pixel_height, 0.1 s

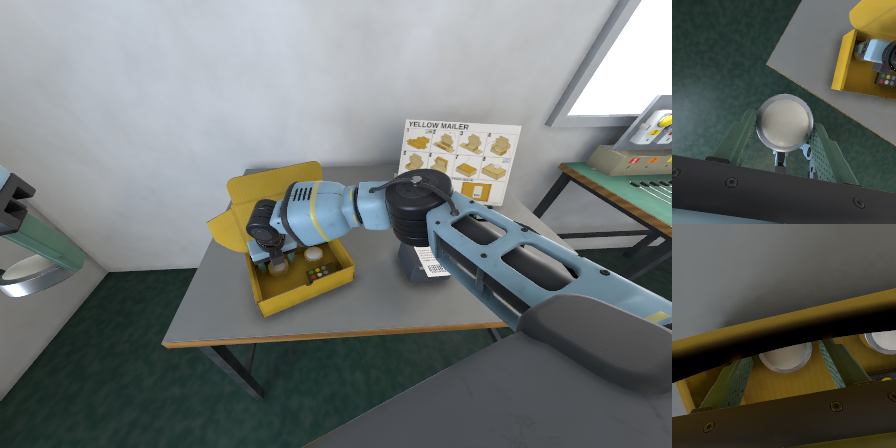R -170 520 406, -10 97 21, 90 0 43, 70. L -317 188 142, -8 98 20, 93 0 38, 56. Base. Head -22 42. Camera 553, 0 67 74, 100 0 0

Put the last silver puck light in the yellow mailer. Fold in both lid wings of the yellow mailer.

R274254071 L028266365500500500495 B500500500
